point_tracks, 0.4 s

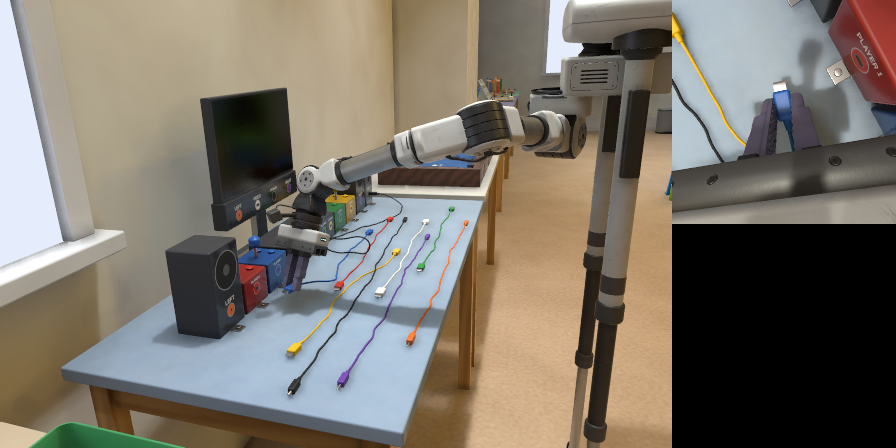R -94 128 1114, -22 97 -5, -78 -15 61, 16. Base. Camera 500, -6 -96 -29
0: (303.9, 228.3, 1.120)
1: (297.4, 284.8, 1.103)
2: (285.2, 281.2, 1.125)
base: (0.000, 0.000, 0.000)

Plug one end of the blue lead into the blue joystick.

0: (312.6, 217.4, 1.126)
1: (298.2, 271.3, 1.124)
2: (293.7, 268.6, 1.140)
